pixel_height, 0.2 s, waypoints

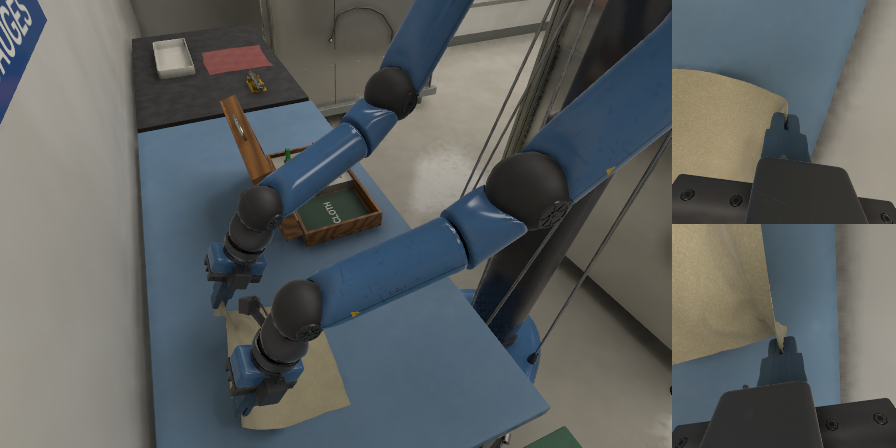R -227 610 427, -46 87 -18, -81 -49 -33, 2. L -149 609 233, -46 87 -19, -80 -50 -33, 2. Base. Camera 691, -1 69 72, 100 1 0

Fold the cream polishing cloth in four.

R218299081500500501499 L240404083500500501499 B500500500
